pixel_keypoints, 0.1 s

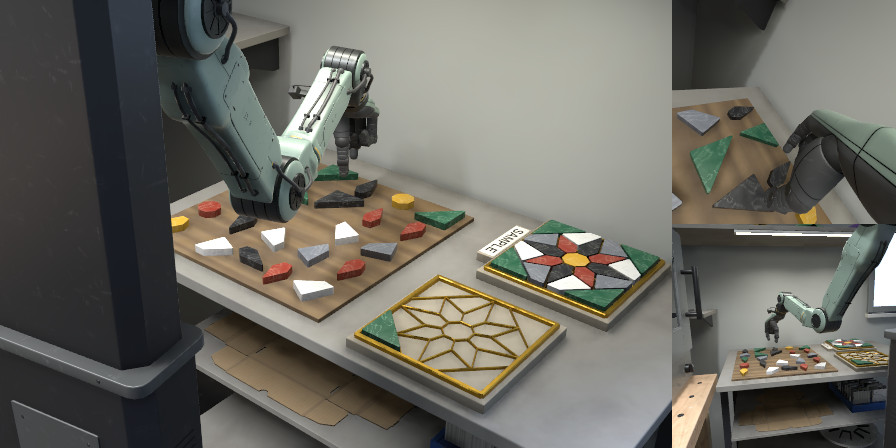R 26 -131 1797, 0 89 46, 25 -44 86, 42, tips 20 14 149, 20 98 150, 8 52 89, -13 48 80. Base. Camera 821, 1 -88 -47

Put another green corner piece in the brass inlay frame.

R507316523504406524508390521t500500500i500500500m500500500r500500499
